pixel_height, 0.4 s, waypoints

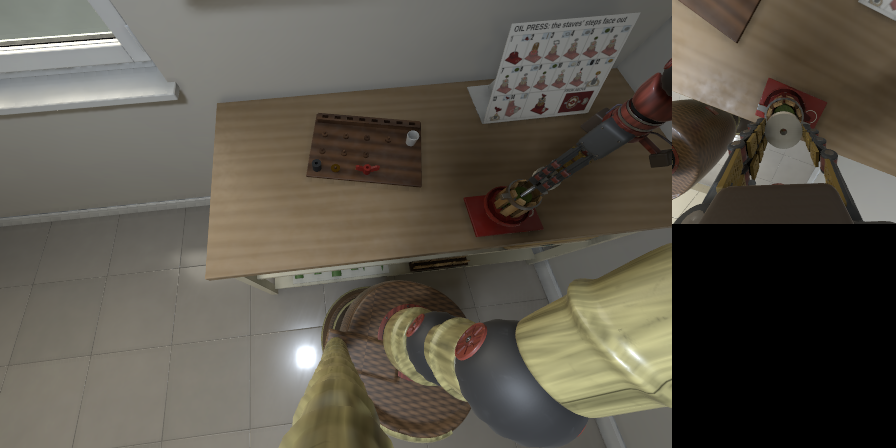R 519 534 331, 0 100 0, 85 0 52, 56. Base. Camera 779, 0 93 36, 100 0 0

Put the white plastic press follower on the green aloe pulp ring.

R548177233500500500491 B500500500
